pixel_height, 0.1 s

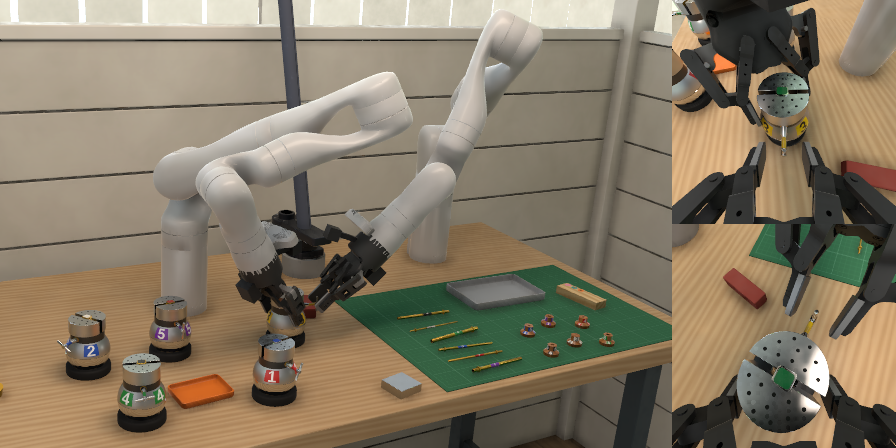R -60 682 1497, 33 87 37, 74 1 -67, 70. L 17 661 1530, -66 71 -25, -31 4 95, 40. Camera 747, 2 32 95, 100 -6 0

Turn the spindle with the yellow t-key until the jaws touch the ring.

R281311065500500500494 L322296086505500502500
